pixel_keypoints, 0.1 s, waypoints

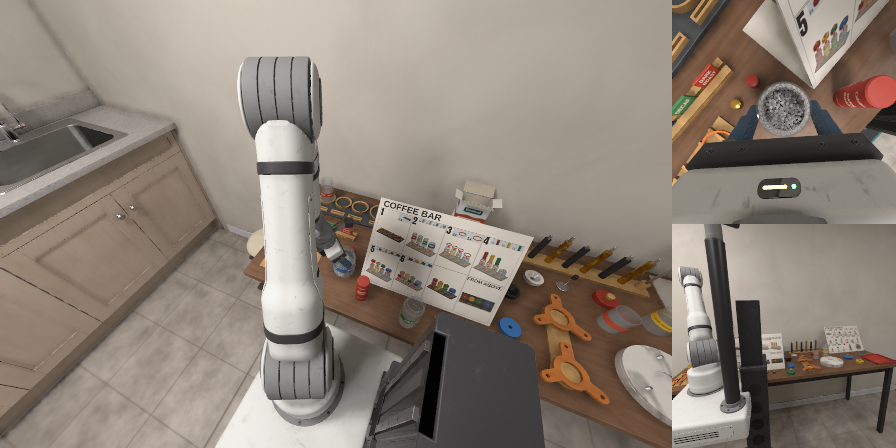R 25 107 817, 43 49 76, 36 68 -64, 72. Base. Head -66 47. Camera 757, 0 -68 -73

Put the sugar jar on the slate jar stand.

R491522499501532496511559504 B500500500 E504500
